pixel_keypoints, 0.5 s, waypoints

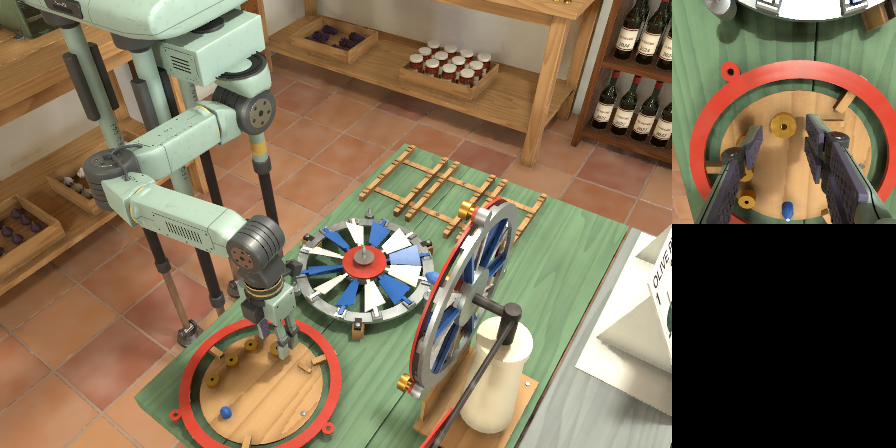R -111 209 1023, 5 73 69, 80 38 -46, 46. Base. Camera 907, -5 -72 -69

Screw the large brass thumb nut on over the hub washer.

R433619519 B500500500
